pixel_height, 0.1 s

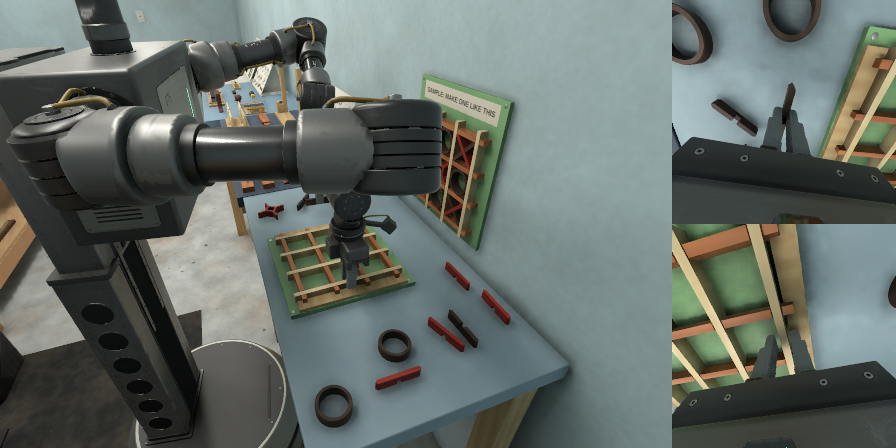R 12 526 573, 0 100 0, 33 0 -94, 20. L -66 508 905, 0 100 0, 23 0 -97, 7. Base. Camera 563, -2 55 83, 100 3 0

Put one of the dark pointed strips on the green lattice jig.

R348276041500500500500 L316199061500508500493 B500500500
